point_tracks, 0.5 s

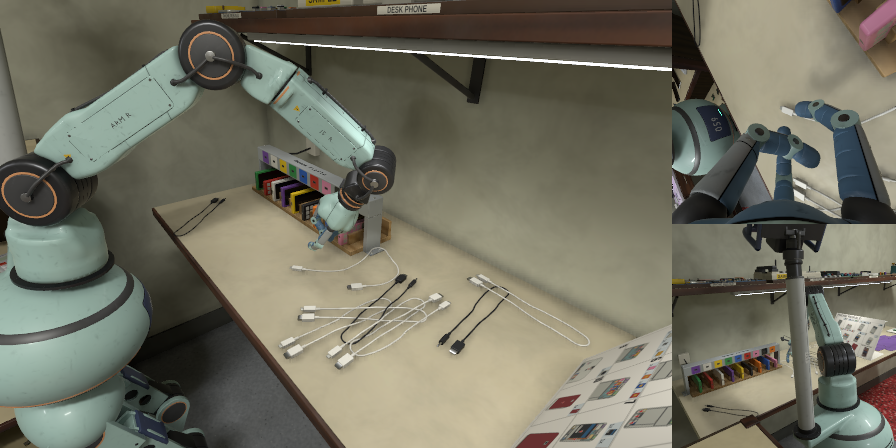R -51 31 907, -53 55 65, 65 75 -11, 33, tips 0 29 102, 20 12 146, -19 11 146. Base. Camera 536, 1 -89 -46
0: (340.3, 207.3, 0.829)
1: (306.4, 227.6, 0.910)
2: (320.7, 244.4, 0.905)
3: (0.000, 0.029, 0.102)
4: (0.020, 0.012, 0.146)
5: (-0.019, 0.011, 0.146)
base: (0.000, 0.000, 0.000)

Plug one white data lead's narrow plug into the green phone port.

0: (347.2, 219.7, 0.865)
1: (305.2, 240.6, 0.916)
2: (321.0, 255.4, 0.926)
5: (-0.020, 0.011, 0.146)
